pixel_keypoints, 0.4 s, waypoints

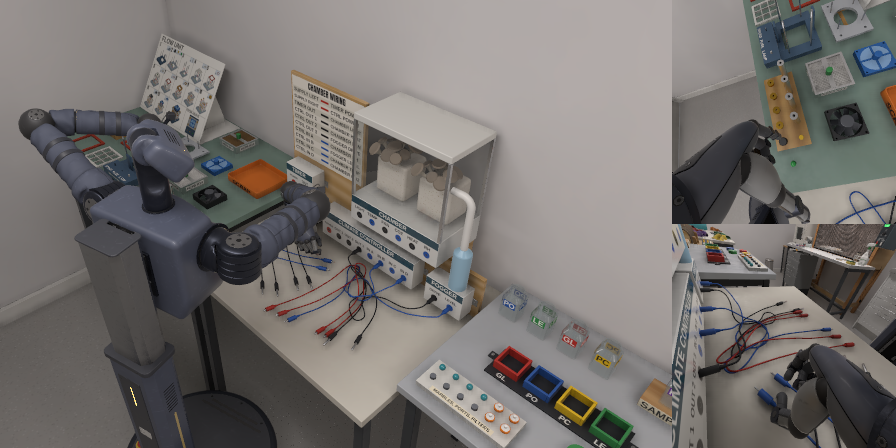R -53 89 1979, 44 71 55, 0 61 -80, 9, tips 18 30 106, 18 64 108, 7 43 74, -10 40 66, -21 39 59. L -551 -159 1967, 51 74 44, 75 -13 -65, 72, tips 15 12 123, 16 -106 124, 6 -44 74, -10 -40 66, -21 -39 60. Base. Camera 2133, 1 -79 -61

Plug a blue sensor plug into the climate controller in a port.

R462501510479533510478544506t499500500i500500500m500500500r500500500l500500499 L314387500344425501331432498t500500500i500500500m500500500r500500499l499500501 B500500500
